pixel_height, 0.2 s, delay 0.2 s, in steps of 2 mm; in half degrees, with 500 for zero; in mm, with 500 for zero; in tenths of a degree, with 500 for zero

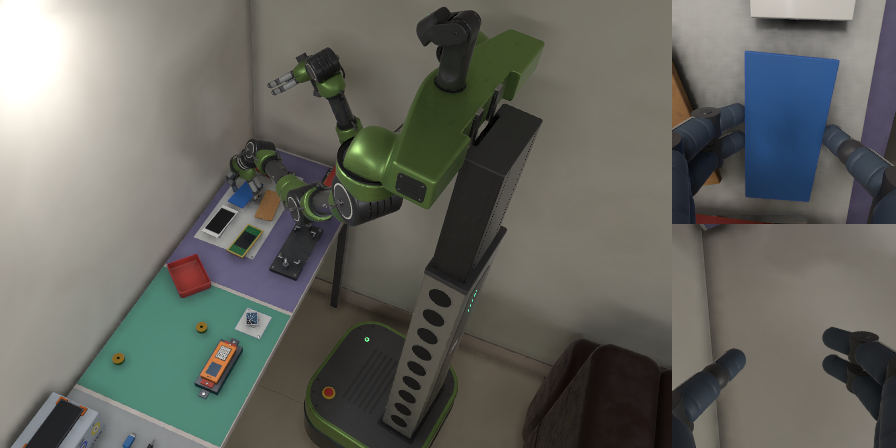R -80 1218 1576, -69 67 27, -49 -16 -85, 58, tips 0 -38 146, 12 37 147, -12 37 147. L -194 1619 1499, 1 100 0, -87 1 49, 56, tips 0 37 146, 12 -36 147, -12 -36 147. Base. Camera 2445, 5 76 65, 100 -7 0

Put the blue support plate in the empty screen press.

R279082614500500500499t500500500i500500500m500500500 L243190417500500500483t500488497i500508498m500508498 B500500500
